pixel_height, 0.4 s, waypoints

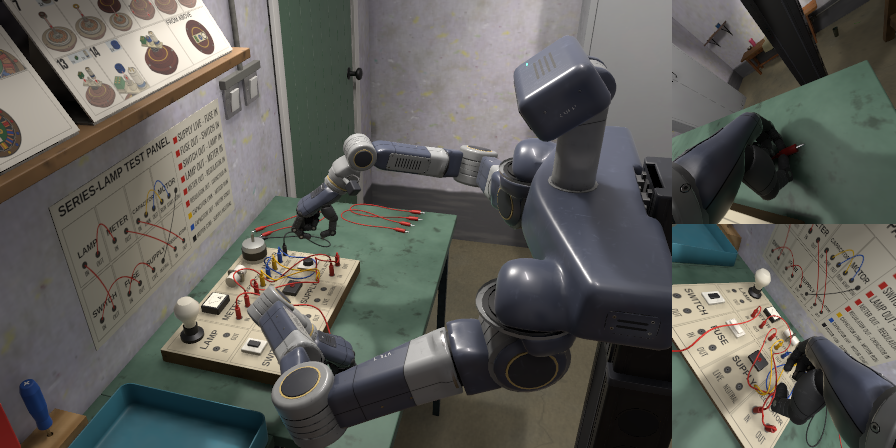R -83 715 1181, 0 100 0, -100 0 -9, 10, tips 17 29 106, 18 65 108, 6 44 74, -10 40 66, -21 39 59. L -40 878 860, 1 100 -1, -99 0 -12, 0, tips 16 -36 105, 19 -56 107, 7 -44 69, -9 -40 61, -21 -40 55. Base. Camera 874, -2 50 87, 100 5 0

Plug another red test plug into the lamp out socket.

R315238159500500500501t500500500i500501500m500500500r500499500l500500500 L317358055508495502500t503488493i503513493m500500496r500499496l500499497 B500500500
